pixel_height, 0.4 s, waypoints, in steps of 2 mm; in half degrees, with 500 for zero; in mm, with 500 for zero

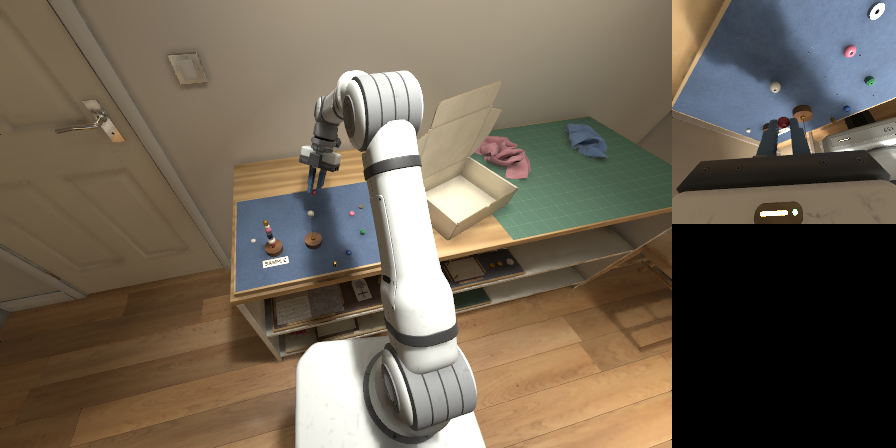R -66 541 580, -21 87 -45, 91 1 -40, 17. Camera 1456, 0 77 64, 100 0 0

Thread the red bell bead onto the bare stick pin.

R311203478499492500493
